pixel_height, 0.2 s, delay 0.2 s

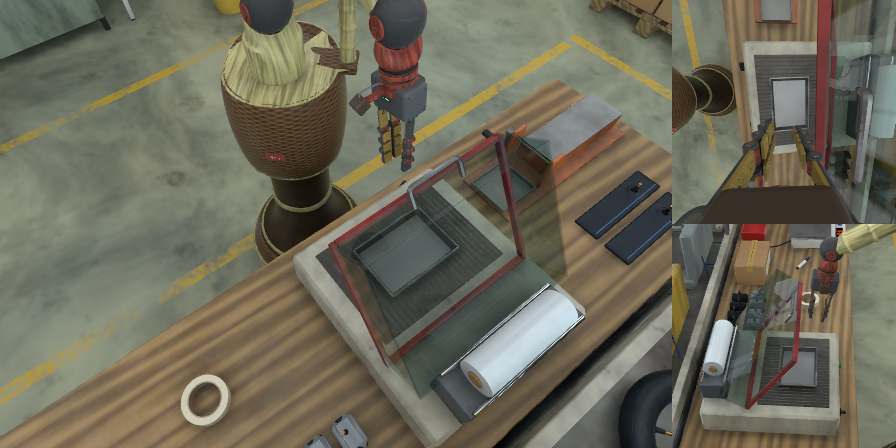R 100 663 544, 8 99 -11, 59 -14 -80, 30. Camera 1084, -3 86 51, 100 4 0

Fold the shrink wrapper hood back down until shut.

R416140502501500502500
